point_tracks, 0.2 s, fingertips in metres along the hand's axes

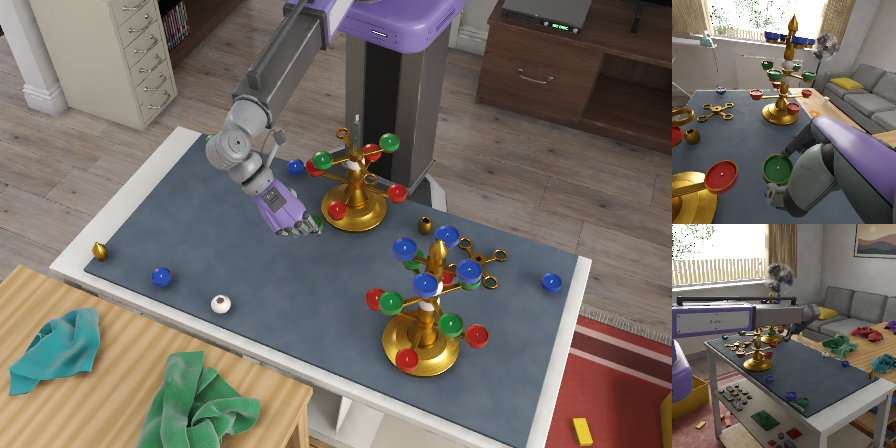R -50 1 1356, 43 39 82, 50 66 -57, 18, tips 15 18 122, 15 70 123, 7 32 70, -8 29 65, -17 31 57. Base. Camera 1163, 0 -65 -76
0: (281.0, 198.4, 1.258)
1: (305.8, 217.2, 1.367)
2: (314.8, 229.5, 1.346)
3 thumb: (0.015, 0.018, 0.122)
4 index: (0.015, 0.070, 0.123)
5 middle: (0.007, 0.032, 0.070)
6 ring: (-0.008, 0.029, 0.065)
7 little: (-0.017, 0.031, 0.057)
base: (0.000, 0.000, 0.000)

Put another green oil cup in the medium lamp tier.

0: (301.4, 171.6, 1.231)
1: (324.8, 192.8, 1.339)
2: (331.7, 199.5, 1.327)
3 thumb: (0.017, 0.033, 0.119)
4 index: (0.017, 0.056, 0.121)
5 middle: (0.007, 0.033, 0.070)
6 ring: (-0.009, 0.029, 0.062)
7 little: (-0.016, 0.031, 0.058)
